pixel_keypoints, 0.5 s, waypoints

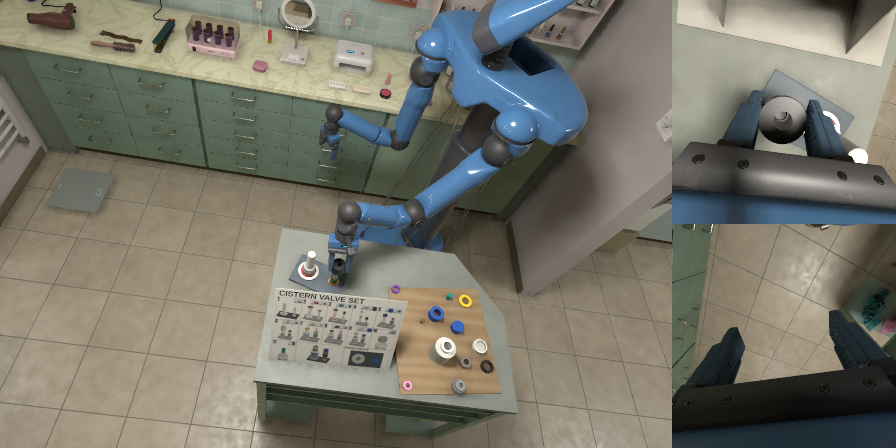R -40 -349 1974, -15 54 83, 49 76 -41, 94. L 10 148 1449, -15 83 54, -99 -11 -10, 48. Base. Camera 2287, 15 -54 -83

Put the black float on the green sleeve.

R494360500 L505532532492571531507574530 B500500500
